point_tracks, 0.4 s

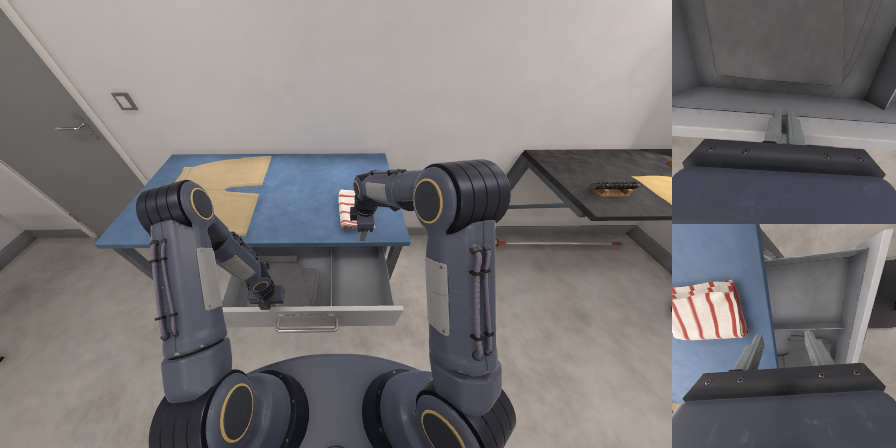R 90 20 785, 0 55 83, 1 83 -55, 59. L -232 300 823, 0 66 75, 100 -1 0, 6. Base. Camera 960, 0 -66 -75
0: (364.3, 207.9, 0.685)
1: (359.7, 219.4, 0.807)
2: (361.5, 238.5, 0.763)
10: (264.1, 290.5, 0.733)
11: (275.5, 304.6, 0.823)
12: (268.3, 304.6, 0.823)
base: (0.000, 0.000, 0.000)

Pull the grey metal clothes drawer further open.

0: (364.2, 207.9, 0.685)
1: (359.7, 219.4, 0.807)
2: (361.4, 238.5, 0.764)
10: (262.4, 299.8, 0.713)
11: (274.5, 313.3, 0.803)
12: (266.6, 313.3, 0.803)
